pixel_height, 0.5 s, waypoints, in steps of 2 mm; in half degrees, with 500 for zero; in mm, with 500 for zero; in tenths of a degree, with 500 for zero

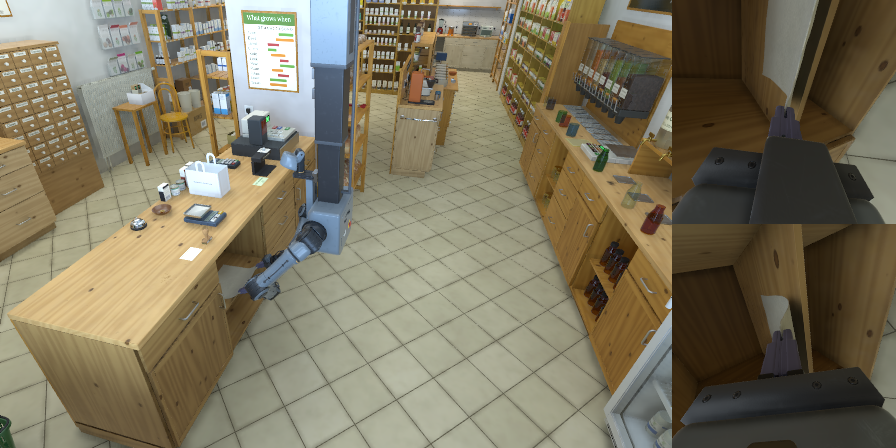R -473 1570 1943, -84 50 21, 48 87 -12, 2. L -533 1569 1699, -84 50 21, 48 87 -12, 2. Base. Camera 2050, 1 54 84, 100 -2 0

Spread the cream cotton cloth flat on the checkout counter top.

R262258272491500468498 L245283273493501469498 B500500500
